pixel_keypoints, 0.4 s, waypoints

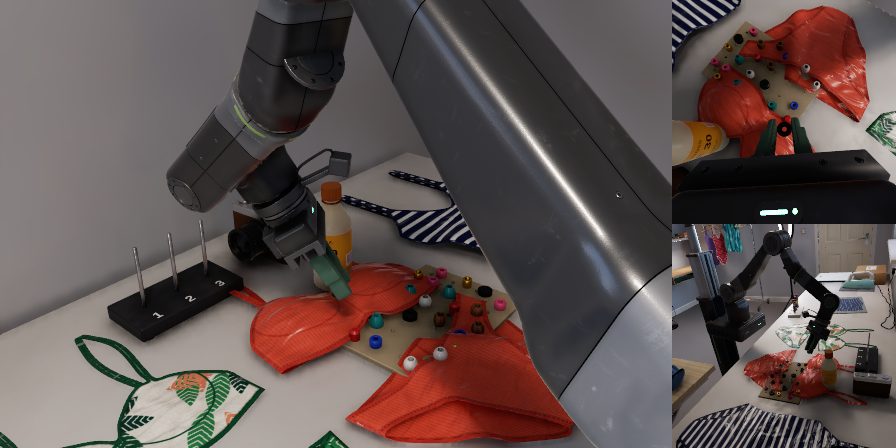R 5 76 817, 51 76 39, 2 45 -90, 20. Base. Camera 526, -1 -90 -45

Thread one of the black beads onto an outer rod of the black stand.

R387459473439554484443565507 B500500500
